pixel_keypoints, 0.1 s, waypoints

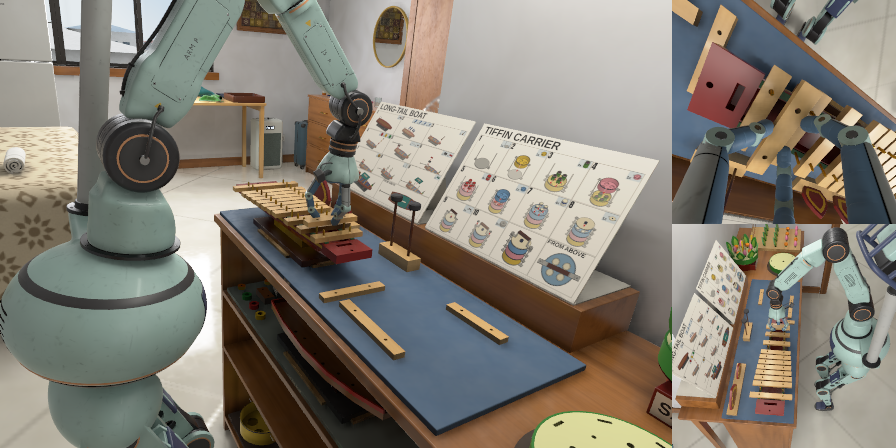R -14 -20 1094, -18 90 39, -53 -42 74, 35, tips 0 -22 146, 26 15 147, -22 13 148. Base. Camera 501, 7 -94 -34

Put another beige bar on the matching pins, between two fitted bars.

R501421505497500509488489499t500508497i499496499m500494499 B500500500
